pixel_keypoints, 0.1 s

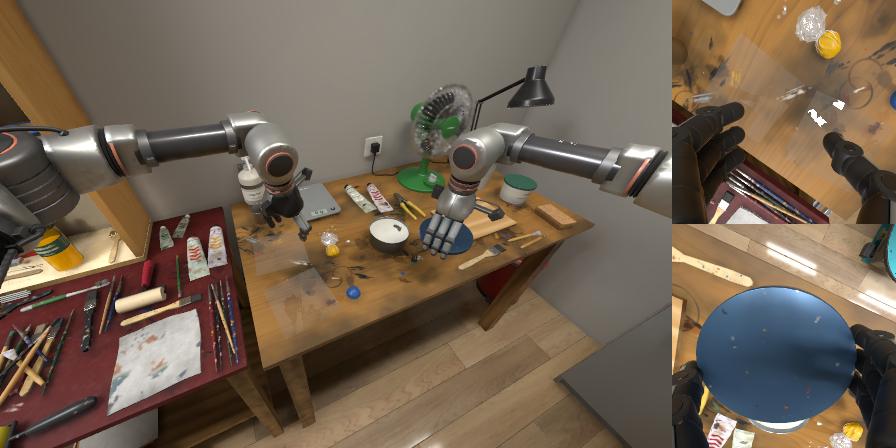R 283 27 653, 5 73 69, -62 56 -55, 126, tips 0 -80 142, 23 63 147, 0 65 147, -23 62 147. L -116 6 637, -2 56 83, 78 52 -34, 69, tips 0 44 145, 23 -43 147, 0 -43 147, -23 -43 146. Base. Head 0 41. Camera 1395, 0 -76 -65

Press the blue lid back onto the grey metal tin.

R600451548600484536579526555t500527508i500488502m500480503r500486502 L446456498467517497440488501t500500500i500500500m500500500r500501500 B500500500 E501500
